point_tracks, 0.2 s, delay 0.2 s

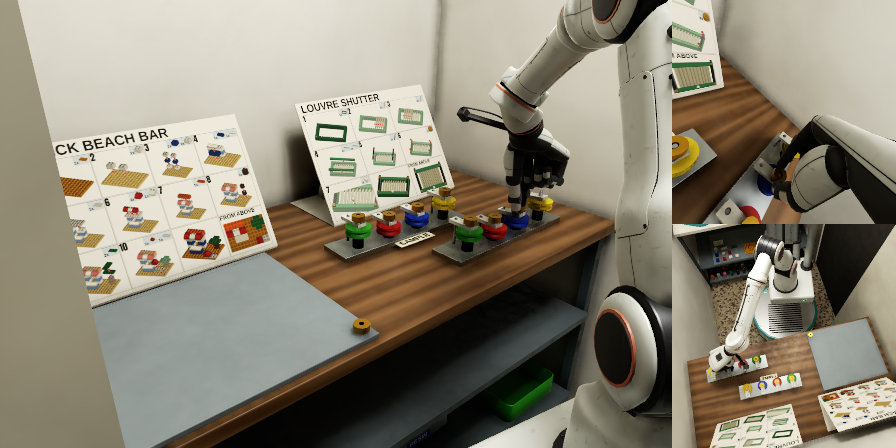R 405 -48 1148, 1 91 41, 66 -32 68, 8, tips 18 46 177, 25 87 178, 9 63 99, -14 59 88, -31 58 80. Base. Camera 1330, -1 -91 -41
0: (526.2, 148.6, 1.098)
1: (515.9, 203.2, 1.138)
2: (521.4, 199.5, 1.158)
3: (0.018, 0.046, 0.177)
4: (0.025, 0.087, 0.178)
5: (0.009, 0.063, 0.099)
6: (-0.014, 0.059, 0.088)
7: (-0.031, 0.058, 0.080)
base: (0.000, 0.000, 0.000)

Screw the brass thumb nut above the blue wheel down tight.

0: (525.8, 148.2, 1.098)
1: (514.9, 203.3, 1.136)
2: (521.7, 198.7, 1.160)
3: (0.021, 0.041, 0.177)
4: (0.023, 0.093, 0.178)
5: (0.009, 0.063, 0.098)
7: (-0.030, 0.058, 0.080)
